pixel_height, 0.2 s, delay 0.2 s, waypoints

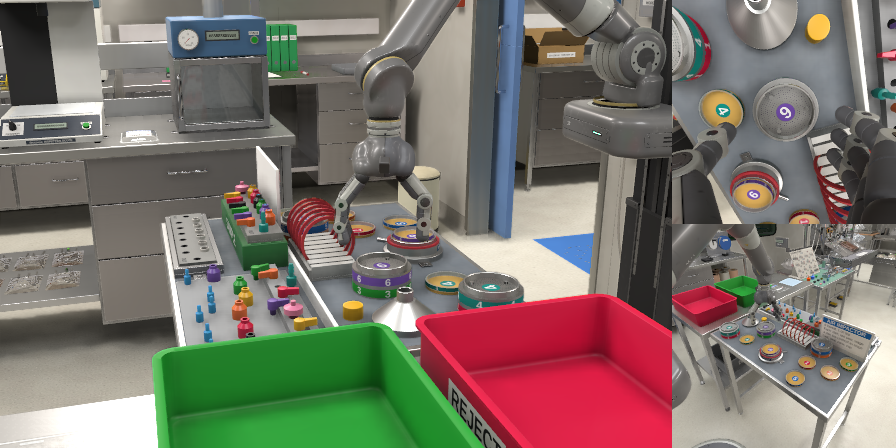R 81 428 1317, 0 100 -5, -100 0 10, 119, tips 0 -72 176, 30 70 178, 0 70 178, -30 70 178. Base. Camera 539, 0 30 95, 100 1 0

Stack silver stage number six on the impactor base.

R381245085506499499501t500500500i500500500m500500500r500501500 B500500500
